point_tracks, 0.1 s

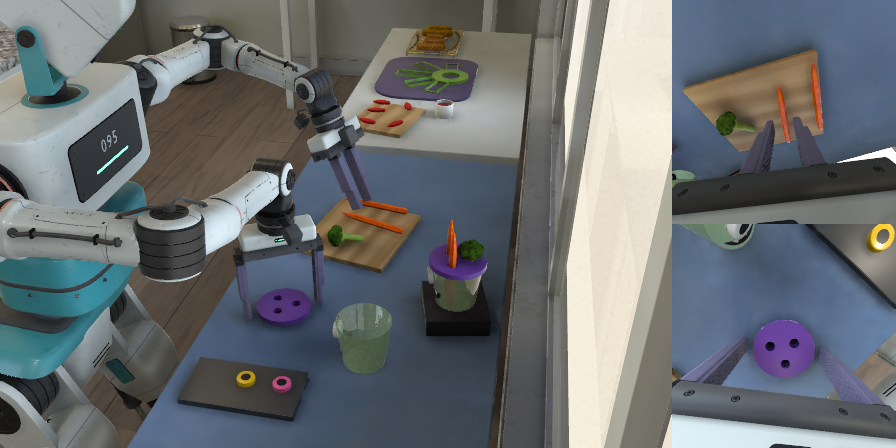R -96 144 1342, 4 85 52, -96 17 -22, 120. L 54 -52 1565, 38 89 27, 55 -45 70, 32. Base. Camera 841, -3 -85 -52
0: (277.3, 247.1, 1.280)
1: (319.5, 294.8, 1.358)
2: (244.4, 309.8, 1.327)
10: (338.8, 146.8, 1.533)
11: (366.6, 193.2, 1.584)
12: (353.7, 203.7, 1.547)
base: (0.000, 0.000, 0.000)

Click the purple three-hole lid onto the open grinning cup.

0: (277.4, 248.7, 1.281)
1: (319.6, 296.1, 1.359)
2: (244.6, 311.2, 1.329)
10: (338.8, 146.8, 1.533)
11: (366.6, 193.2, 1.584)
12: (353.7, 203.6, 1.547)
